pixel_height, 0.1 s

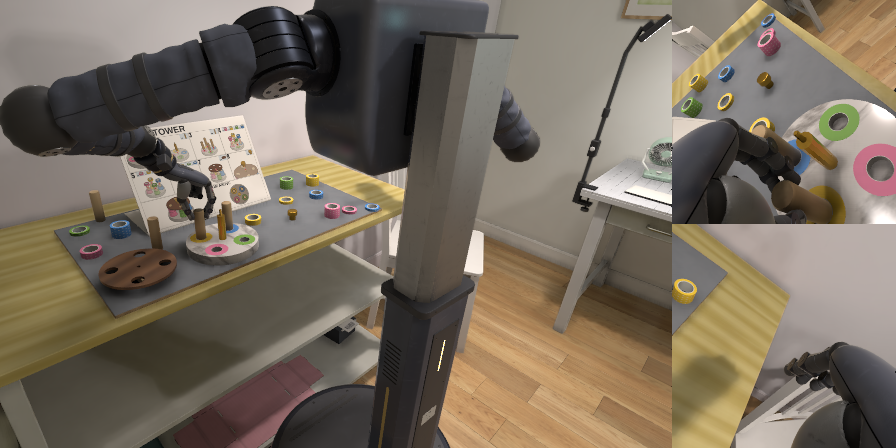R 268 290 1320, 0 100 0, -64 0 77, 96, tips 15 -12 123, 21 106 124, 4 106 125, -13 107 122, -28 104 102. L -320 449 916, 1 100 -1, -78 0 -63, 17, tips 15 -30 124, 24 -63 125, 6 -62 125, -10 -42 56, -22 -42 51. Base. Camera 550, 2 45 89, 100 -4 0

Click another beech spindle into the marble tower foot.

R415120261 L197214096500500500484t505466485i497519493m499514494r500500500l501500500 B500500500
